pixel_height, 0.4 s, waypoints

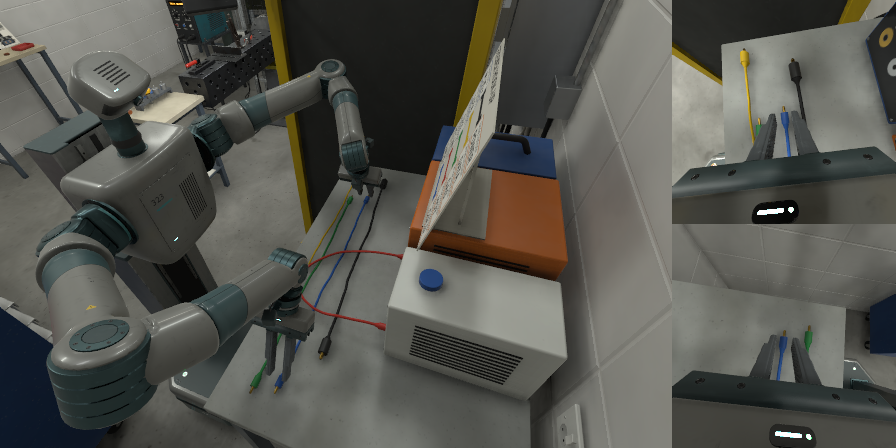R -174 769 309, -17 88 -44, -93 0 35, 28. L 61 769 924, 16 88 44, 94 1 -35, 28. Base. Camera 820, -4 71 71, 100 6 0

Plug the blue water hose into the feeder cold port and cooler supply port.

R280375019501500500500 L365198018500500500500 B500500500
